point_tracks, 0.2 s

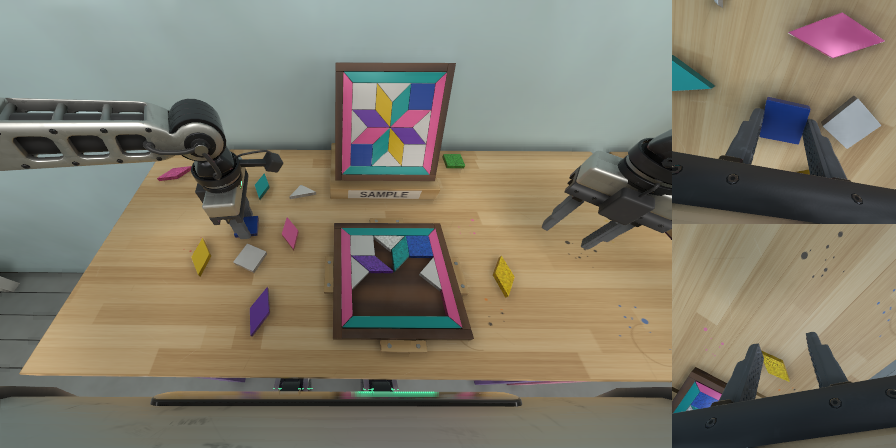R 380 12 395, 0 58 82, 78 51 -36, 47. L -183 -3 490, -1 57 82, 12 82 -57, 43. Base. Head 0 55. Camera 1283, 0 -57 -82
0: (646.5, 175.7, 0.297)
1: (546.5, 219.6, 0.407)
2: (593.3, 241.4, 0.383)
10: (221.9, 178.6, 0.392)
11: (242.7, 234.8, 0.472)
12: (245.7, 209.3, 0.508)
base: (0.000, 0.000, 0.000)
head: (0.001, 0.960)

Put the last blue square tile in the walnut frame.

0: (646.7, 175.8, 0.297)
1: (546.6, 219.7, 0.407)
2: (593.4, 241.4, 0.383)
10: (221.3, 172.0, 0.375)
11: (243.3, 228.8, 0.459)
12: (245.7, 207.7, 0.488)
